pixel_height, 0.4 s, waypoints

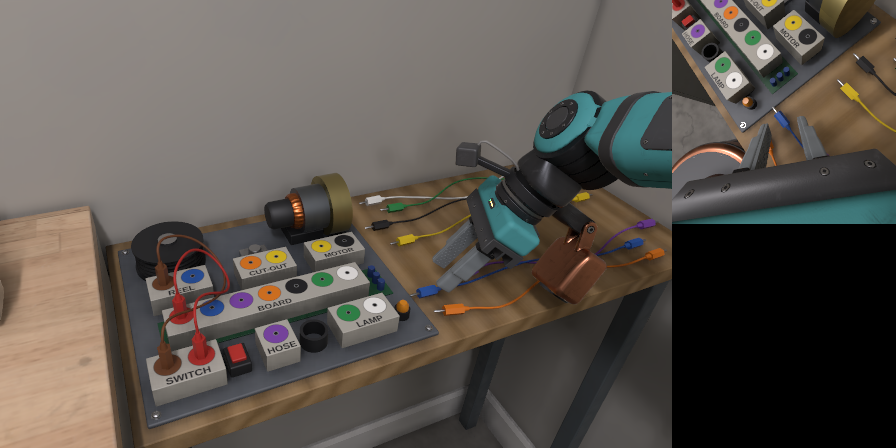R 162 424 516, -53 85 2, 5 0 100, 38. Camera 461, 3 57 82, 100 -5 0

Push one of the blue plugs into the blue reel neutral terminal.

R431281016501523502500
